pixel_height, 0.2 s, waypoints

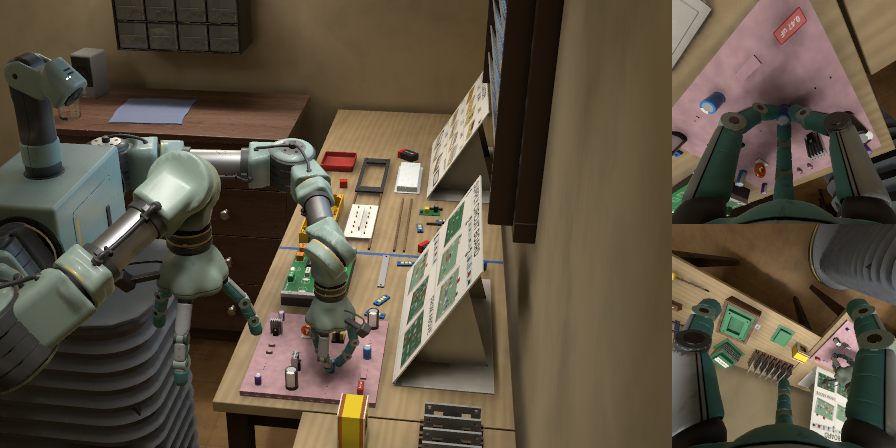R -193 667 952, 0 100 0, 14 0 99, 142, tips 0 -82 147, 71 41 147, -71 41 147. L -13 959 1298, 0 100 0, -30 0 -96, 12, tips 0 14 146, 13 -7 147, -12 -7 147. Base. Camera 984, 0 46 89, 100 0 0

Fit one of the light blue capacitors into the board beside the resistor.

R198338318500500500500 L330358030500500500488t500495498i493504497m507504496 B500500500
